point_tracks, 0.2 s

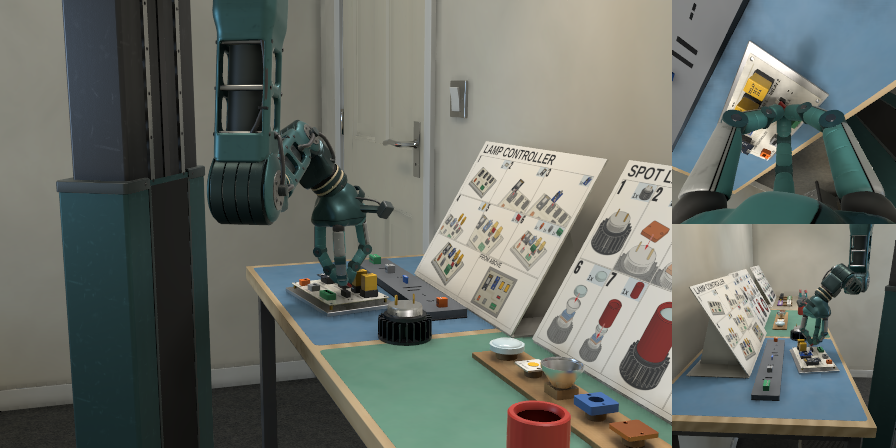R 12 89 1375, 6 98 19, -89 14 -43, 1, tips 0 -9 151, 8 5 150, -7 4 150. Base. Camera 378, -1 -99 -17
0: (337.5, 206.2, 1.352)
1: (347.5, 274.2, 1.380)
2: (336.4, 276.4, 1.371)
3: (0.000, -0.009, 0.151)
4: (0.008, 0.005, 0.150)
5: (-0.007, 0.004, 0.150)
base: (0.000, 0.000, 0.000)

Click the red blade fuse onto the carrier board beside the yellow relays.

0: (338.0, 205.7, 1.344)
1: (347.8, 274.2, 1.372)
2: (337.3, 276.3, 1.363)
3: (0.000, -0.007, 0.150)
4: (0.006, 0.004, 0.149)
5: (-0.004, 0.003, 0.148)
